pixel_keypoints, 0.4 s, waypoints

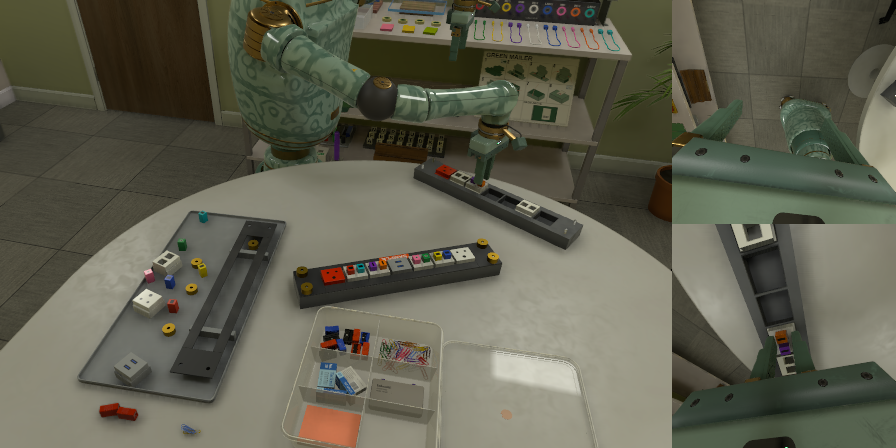R 370 -119 1308, -1 80 60, -70 42 -57, 22. L 371 -528 1575, -1 80 61, -40 55 -73, 110. Base. Camera 763, 1 -80 -61

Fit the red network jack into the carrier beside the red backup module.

R609380437607443440595451441 L626179500 B500500500
